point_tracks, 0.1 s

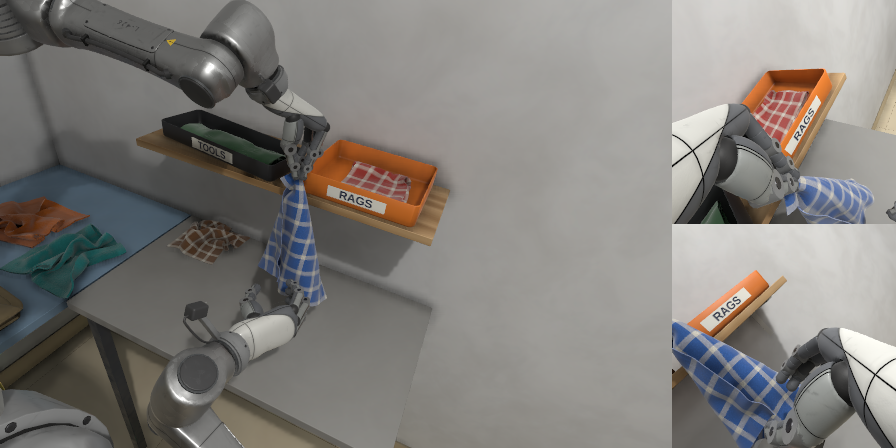R -114 118 684, -16 -38 91, 98 2 19, 44, tips 14 21 134, 25 81 135, 7 81 135, -12 81 131. L -62 -94 666, -15 83 54, -81 21 -54, 0, tips 17 -43 134, 24 -51 135, 7 -54 135, -12 -52 131. Base. Camera 752, 13 -81 -57
0: (272.9, 330.2, 0.575)
1: (254.1, 287.9, 0.678)
2: (289.8, 287.6, 0.690)
3: (0.014, 0.021, 0.134)
4: (0.025, 0.081, 0.135)
5: (0.007, 0.081, 0.135)
6: (-0.012, 0.081, 0.131)
10: (306.9, 102.2, 0.601)
11: (294.8, 170.9, 0.661)
12: (304.6, 169.3, 0.672)
13: (0.017, -0.043, 0.134)
14: (0.024, -0.051, 0.135)
15: (0.007, -0.054, 0.135)
16: (-0.012, -0.052, 0.131)
base: (0.000, 0.000, 0.000)

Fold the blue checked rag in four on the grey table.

0: (268.7, 328.8, 0.575)
1: (251.6, 286.0, 0.678)
2: (287.4, 286.2, 0.689)
3: (0.013, 0.021, 0.134)
10: (308.6, 102.4, 0.601)
11: (296.5, 170.9, 0.661)
12: (306.9, 169.6, 0.672)
13: (0.019, -0.064, 0.125)
14: (0.021, -0.040, 0.130)
15: (0.006, -0.048, 0.132)
